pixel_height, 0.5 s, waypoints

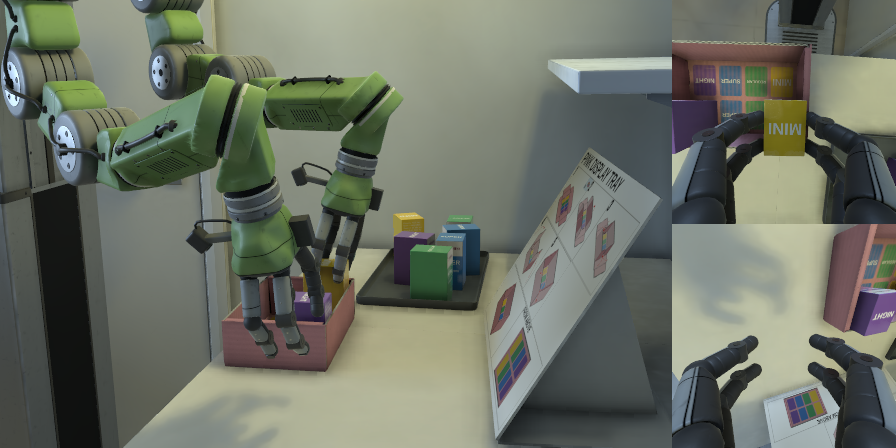R -56 298 838, 21 95 23, 21 -27 94, 56, tips 19 -36 146, 18 36 147, -18 37 147, -18 -36 146. L -15 311 1140, -25 97 6, 20 -1 98, 41, tips 18 29 146, 18 -28 146, -18 -28 146, -18 29 146. Base. Camera 405, -1 21 98, 100 2 0

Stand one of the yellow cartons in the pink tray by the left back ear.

R293325106500500500499t500499500i500500500m500500500r500500500 L330267091500500500506t500503500i500497500m500497500r500503500 B500500500
